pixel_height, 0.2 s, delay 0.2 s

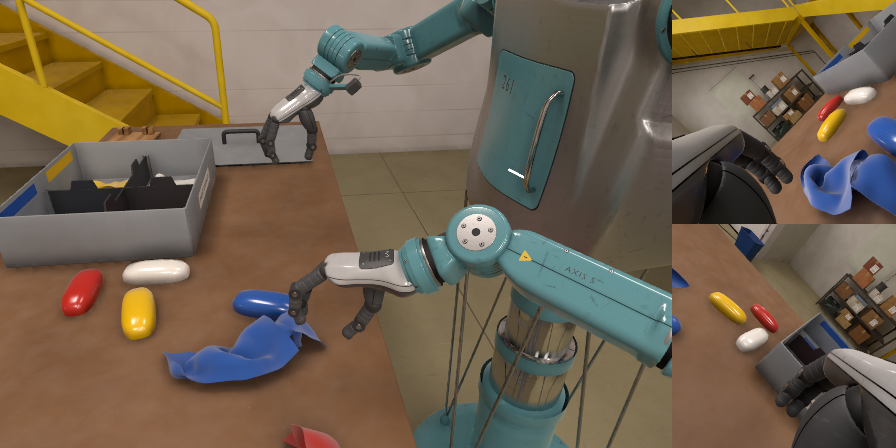R -88 327 888, -1 100 0, -96 0 -26, 52, tips 15 13 124, 21 80 126, 4 80 125. L -12 398 472, -40 92 4, 91 40 -9, 50, tips 15 -14 124, 21 -79 126, 4 -79 125. Base. Camera 510, 0 48 88, 100 0 0

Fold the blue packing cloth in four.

R303172170499493499500t500501500i500500500m500500500 L318321089502502518499t500500500i500500500m500500500 B500500500
